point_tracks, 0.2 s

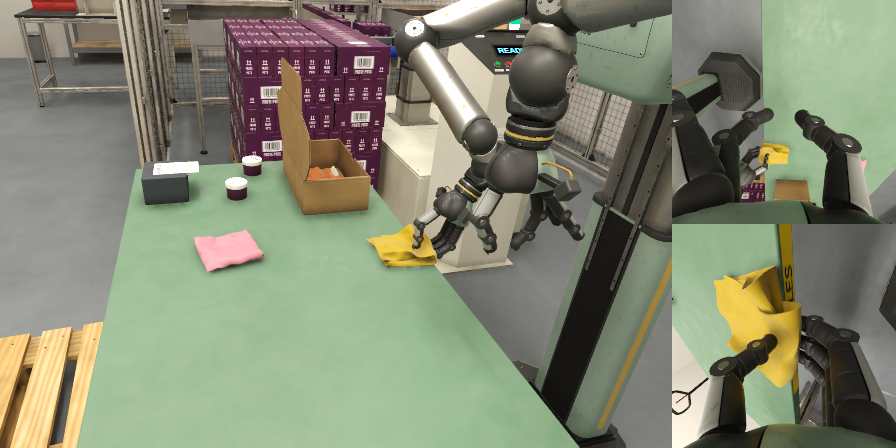R 202 51 1132, -57 78 25, 78 42 46, 13, tips 0 -17 144, 23 14 146, 0 14 146, -23 14 146. L 242 24 702, -3 88 48, -96 10 -25, 24, tips 0 22 145, 23 -103 129, 0 -20 147, -23 -102 129. Base. Camera 587, 4 -88 -48
0: (455.4, 204.1, 1.102)
1: (417.3, 242.1, 1.124)
2: (427.3, 247.9, 1.140)
3: (0.000, -0.017, 0.144)
4: (0.023, 0.014, 0.146)
5: (0.000, 0.014, 0.146)
6: (-0.023, 0.014, 0.146)
10: (521.6, 161.0, 0.645)
11: (490.1, 241.3, 0.696)
12: (517.1, 238.0, 0.707)
13: (0.000, 0.022, 0.145)
14: (0.023, -0.103, 0.129)
15: (0.000, -0.020, 0.147)
16: (-0.023, -0.102, 0.129)
base: (0.000, 0.000, 0.000)

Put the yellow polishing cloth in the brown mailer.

0: (459.0, 205.5, 1.107)
1: (419.8, 242.1, 1.126)
2: (428.3, 247.9, 1.140)
3: (0.000, -0.014, 0.143)
4: (0.023, 0.013, 0.146)
5: (0.000, 0.013, 0.146)
6: (-0.023, 0.012, 0.146)
10: (521.7, 160.7, 0.645)
11: (490.2, 241.0, 0.696)
12: (517.2, 237.8, 0.707)
16: (-0.023, -0.103, 0.129)
